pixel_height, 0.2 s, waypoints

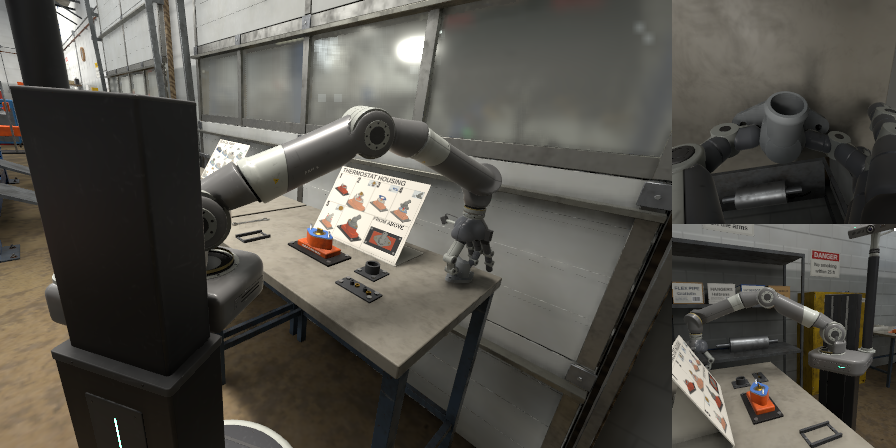R 425 398 843, 3 100 2, 84 -4 54, 42, tips 0 -36 160, 30 102 173, 0 30 159, -30 101 174. Base. Camera 435, 3 31 95, 100 -8 0

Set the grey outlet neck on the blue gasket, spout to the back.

R459259070501504495485t500512494i500495502m500481493r500497501 B500500500
